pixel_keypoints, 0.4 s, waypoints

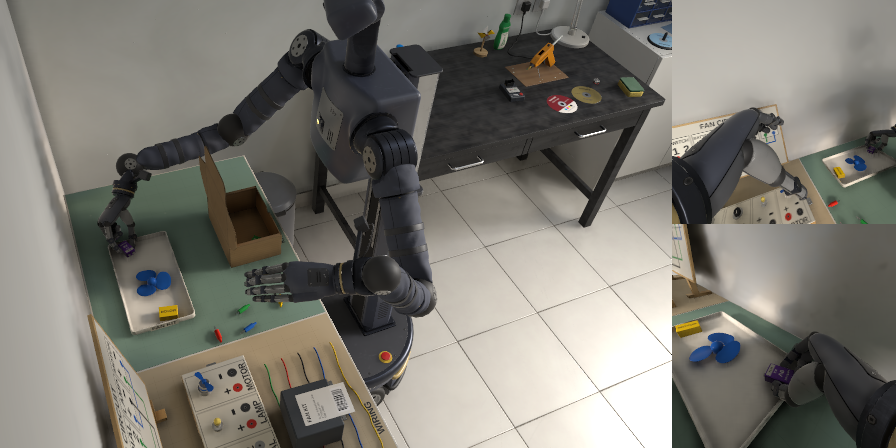R -575 60 1763, 28 92 27, -66 38 -65, 13, tips 16 27 124, 15 65 125, 7 45 65, -10 42 58, -22 40 53. L -121 110 1284, -64 21 74, 76 11 64, 96, tips 15 12 123, 21 -106 124, 4 -106 125, -13 -107 122, -28 -104 102. Base. Camera 1366, 8 -70 -71

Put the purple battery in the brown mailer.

R277447492296507492290511496t500505499i501496499m500500500r500500500l500500500 L476566500t500500500 B500500500
